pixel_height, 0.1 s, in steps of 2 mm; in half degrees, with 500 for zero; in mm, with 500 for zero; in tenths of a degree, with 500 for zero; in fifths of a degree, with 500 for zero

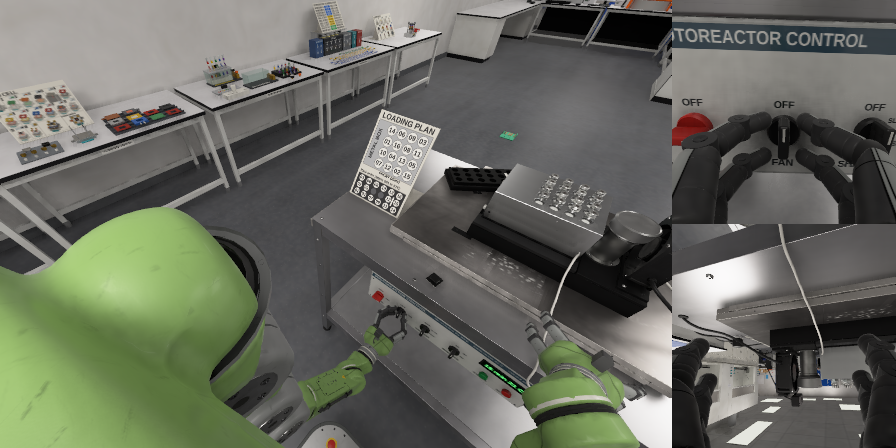R 439 504 154, 69 58 44, -53 0 85, 126, tips 18 -74 147, 18 74 147, -18 74 147, -18 -74 147. L 208 846 385, 67 0 74, 74 0 -67, 21, tips 18 18 147, 18 -19 147, -18 -19 147, -18 19 146. Base. Head 42 46. Camera 1681, 0 72 69, 100 0 0

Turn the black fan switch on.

R578355589t500500500i500500500m500500500r500500500 L397314417500500500492t500495500i500505500m500505500r500495500 B500500500
